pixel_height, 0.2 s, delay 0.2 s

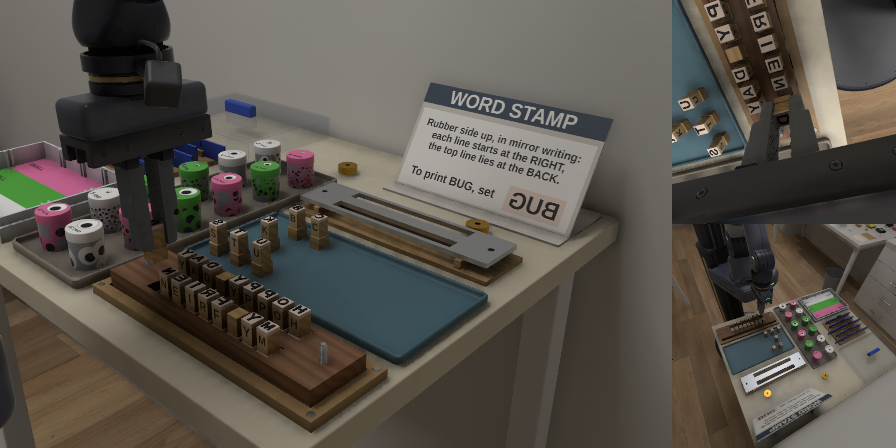R -153 257 546, 5 100 -5, -67 -1 -74, 12. Base. Camera 333, 0 41 91, 100 -1 0

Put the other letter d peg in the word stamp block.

R155253054500500500497 B500500500
